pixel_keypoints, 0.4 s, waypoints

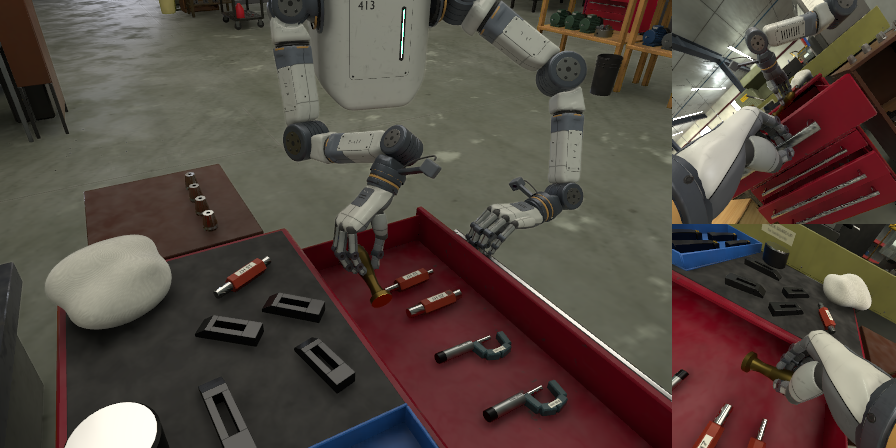R 55 74 844, 11 95 29, -87 23 -43, 17, tips 13 29 124, 19 58 125, 3 64 126, -12 64 121, -27 62 108. L 297 48 994, -59 80 14, 68 39 63, 9, tips 17 -41 123, 24 -65 125, 5 -65 125, -12 -66 121, -27 -60 109. Camera 626, -2 -84 -54

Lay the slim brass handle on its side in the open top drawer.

R517514553532603539522608549t503544478i500481491m502484493r501493498l500499500 L677465501642535499638530504t504464478i495528487m500516493r500506498l500500500
